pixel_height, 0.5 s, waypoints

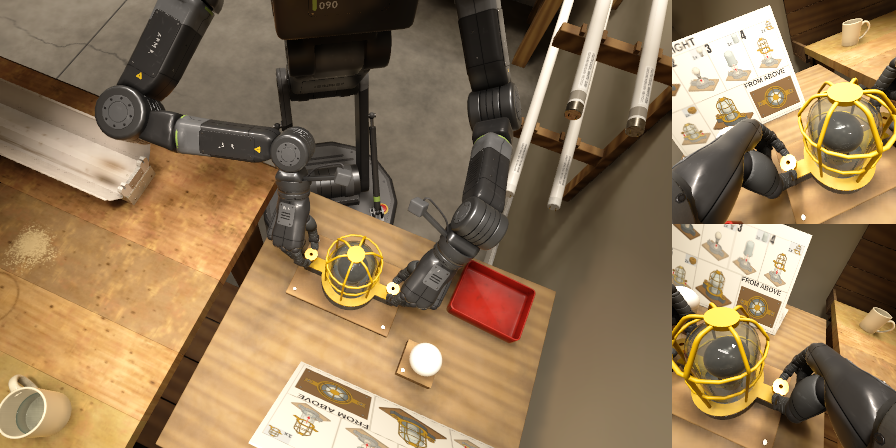R -16 866 319, 31 94 -14, -41 0 -91, 10, tips 15 30 124, 16 65 125, 6 45 63, -10 42 56, -22 42 51. L 150 866 247, -31 94 14, 40 0 92, 10, tips 16 -29 124, 17 -64 125, 6 -45 63, -10 -42 56, -22 -42 51. Base. Camera 947, 4 91 40, 100 -4 0

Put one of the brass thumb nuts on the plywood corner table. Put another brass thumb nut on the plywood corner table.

R279247057500499500490t502516494i503484494m500500500r500500501l500500500 L392241073500529501490t502483495i502516495m500500500r500500500l501501500 B500500500
